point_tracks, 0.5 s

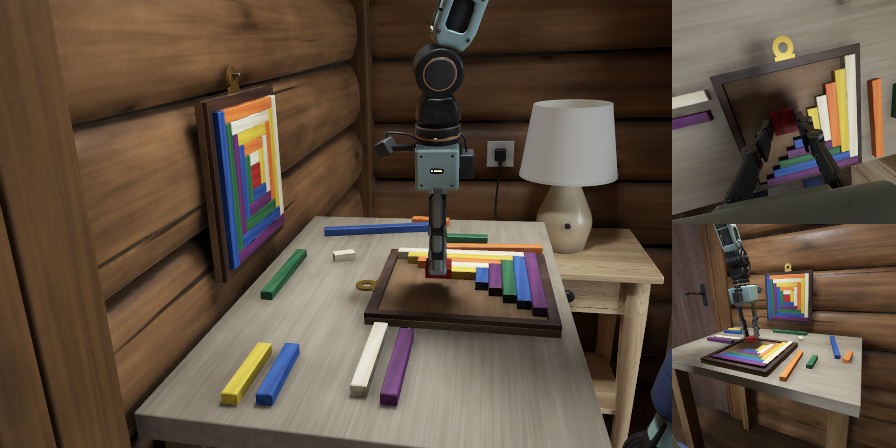R 158 46 906, 7 91 40, 19 -41 89, 39. Base. Camera 403, -5 -95 -30
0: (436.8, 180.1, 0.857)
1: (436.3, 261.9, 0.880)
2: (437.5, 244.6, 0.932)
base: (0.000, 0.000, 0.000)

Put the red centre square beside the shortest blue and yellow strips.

0: (460.1, 181.2, 0.872)
1: (458.7, 260.3, 0.900)
2: (460.1, 244.2, 0.947)
